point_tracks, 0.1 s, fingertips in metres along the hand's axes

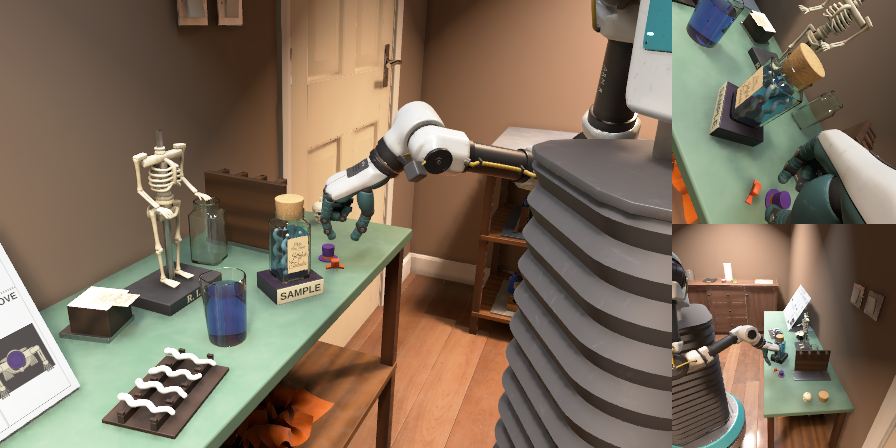R 13 16 996, -9 85 52, -99 -5 -9, 14, tips 15 26 124, 16 66 125, 6 44 75, -10 41 66, -21 39 60. Base. Camera 427, 2 -94 -34
0: (349.3, 170.5, 0.933)
1: (351.9, 232.7, 0.997)
2: (332.7, 231.8, 0.994)
3 thumb: (0.015, 0.026, 0.124)
4 index: (0.016, 0.066, 0.125)
5 middle: (0.006, 0.044, 0.075)
6 ring: (-0.010, 0.041, 0.066)
7 little: (-0.021, 0.039, 0.060)
base: (0.000, 0.000, 0.000)

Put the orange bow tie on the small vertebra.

0: (349.0, 171.0, 0.932)
1: (351.6, 233.1, 0.997)
2: (332.4, 232.2, 0.994)
4 index: (0.015, 0.067, 0.125)
7 little: (-0.021, 0.039, 0.059)
